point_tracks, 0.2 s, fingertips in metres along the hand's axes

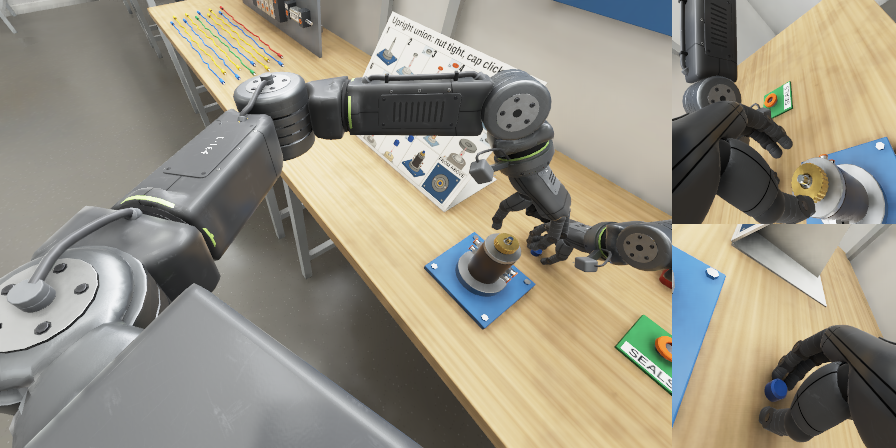R 423 59 599, 0 60 80, -17 -79 59, 25, tips 13 21 104, 20 59 105, 5 58 105, -9 34 55, -18 33 49. L 282 13 449, 0 60 80, -83 -45 33, 46, tips 13 -10 105, 20 -69 105, 5 -68 105, -8 -34 56, -18 -33 50. Base. Camera 529, 0 -60 -80
0: (578.6, 215.7, 0.503)
1: (545.8, 260.7, 0.586)
2: (533.1, 242.3, 0.612)
3 thumb: (0.013, 0.021, 0.104)
4 index: (0.020, 0.059, 0.105)
5 middle: (0.005, 0.058, 0.105)
6 ring: (-0.009, 0.034, 0.055)
7 little: (-0.018, 0.033, 0.049)
10: (566.2, 175.1, 0.353)
11: (495.3, 222.1, 0.460)
12: (539.2, 241.4, 0.438)
13 thumb: (0.013, -0.010, 0.105)
14 index: (0.020, -0.069, 0.105)
15 middle: (0.005, -0.068, 0.105)
16 ring: (-0.008, -0.034, 0.056)
17 little: (-0.018, -0.033, 0.050)
base: (0.000, 0.000, 0.000)

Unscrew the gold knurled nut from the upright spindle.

0: (582.6, 211.9, 0.495)
1: (549.5, 259.1, 0.577)
2: (535.4, 239.2, 0.605)
3 thumb: (0.013, 0.019, 0.104)
5 middle: (0.005, 0.060, 0.105)
7 little: (-0.018, 0.033, 0.050)
10: (562.8, 179.1, 0.360)
11: (496.8, 225.9, 0.465)
12: (533.6, 242.2, 0.447)
13 thumb: (0.013, -0.019, 0.104)
14 index: (0.020, -0.065, 0.105)
15 middle: (0.005, -0.064, 0.104)
16 ring: (-0.008, -0.034, 0.054)
base: (0.000, 0.000, 0.001)
